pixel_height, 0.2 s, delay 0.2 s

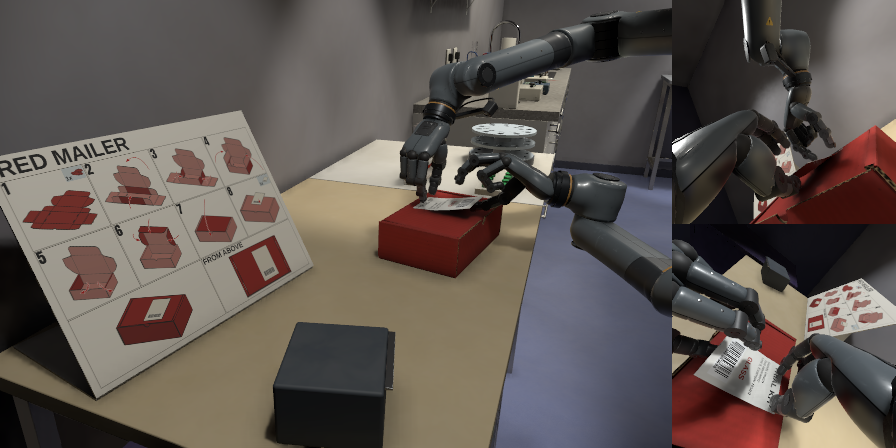R 174 306 969, 2 100 2, -68 2 -74, 16, tips 17 24 123, 26 69 125, 6 44 75, -13 40 67. L 244 288 911, -86 49 11, 48 87 -12, 42, tips 17 -16 124, 26 -75 125, 6 -75 125, -13 -41 66. Base. Camera 404, 0 36 93, 100 1 0

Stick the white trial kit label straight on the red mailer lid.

R428199081t500500500i500499500m500500500r500500500 L469190116500500500501t500500500i500500500m500500500r500500500 B500500500
